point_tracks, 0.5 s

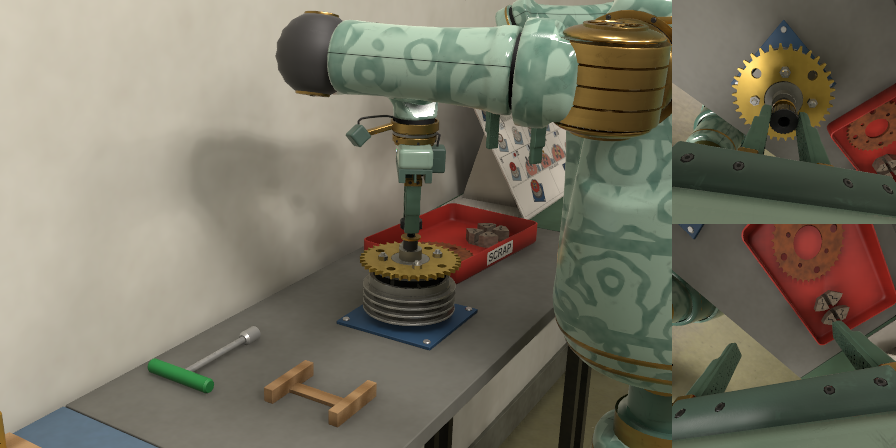R 304 -129 1487, -1 95 32, -44 -28 85, 110. L 111 -5 1285, -1 95 32, 3 -32 95, 30. Base. Camera 1402, 0 -95 -32
0: (517.1, 77.8, 1.449)
1: (536.4, 156.2, 1.432)
2: (489.7, 140.1, 1.543)
10: (413.2, 140.4, 1.246)
11: (409.3, 214.3, 1.308)
12: (411.1, 225.1, 1.261)
base: (0.000, 0.000, 0.000)

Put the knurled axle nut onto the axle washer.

0: (517.3, 77.6, 1.449)
1: (536.6, 156.1, 1.432)
2: (489.8, 140.0, 1.542)
10: (413.6, 140.6, 1.247)
11: (416.2, 215.9, 1.303)
12: (405.2, 224.1, 1.266)
